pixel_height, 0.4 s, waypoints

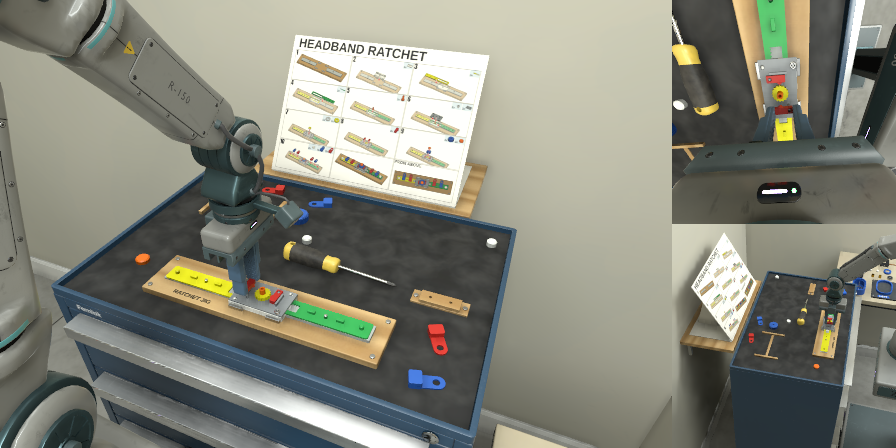R -135 484 552, 0 100 0, -39 0 -92, 25. Base. Camera 538, 0 57 82, 100 0 0

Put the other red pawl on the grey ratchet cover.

R246280050501501500475 B500500500
